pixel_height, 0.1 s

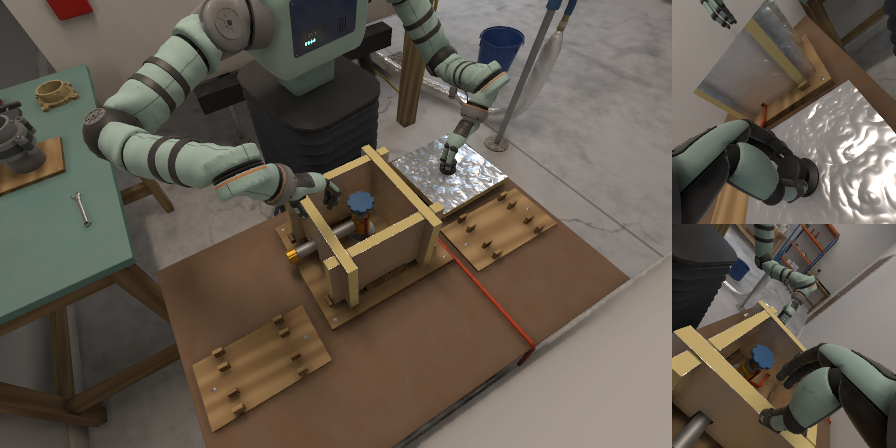R -70 510 399, 5 100 4, 87 -6 49, 36, tips 12 15 105, 18 64 105, 3 64 105. L 257 662 660, 0 100 0, 59 0 81, 29, tips 14 -20 105, 18 -62 106, 3 -62 107. Base. Camera 725, -5 81 58, 100 6 0

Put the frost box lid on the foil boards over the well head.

R310209217500502501501t500500500i500501500 L449157073500500500485t500489498i500504499m500505499 B500500500
